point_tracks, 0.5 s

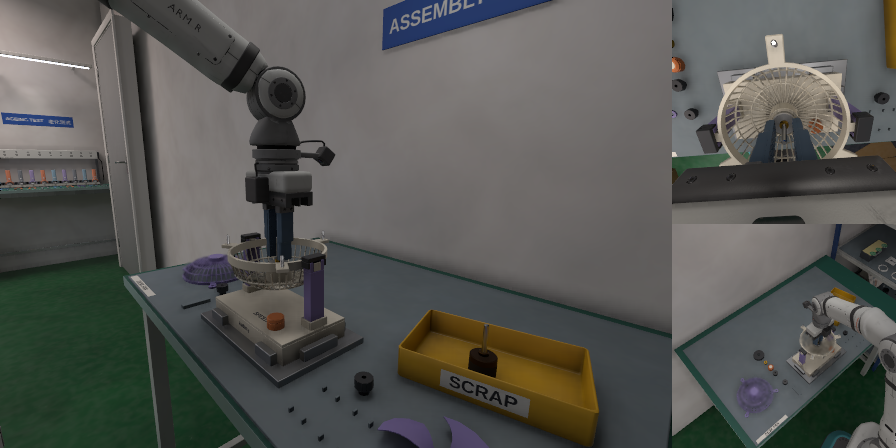R -88 40 511, -1 98 19, 68 15 -72, 20. Base. Camera 275, 1 -98 -19
0: (276.2, 170.4, 0.488)
1: (271.0, 246.5, 0.525)
2: (285.4, 251.7, 0.497)
base: (0.000, 0.000, 0.000)

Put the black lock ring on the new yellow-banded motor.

0: (275.7, 143.6, 0.486)
1: (270.5, 222.0, 0.523)
2: (284.9, 225.8, 0.494)
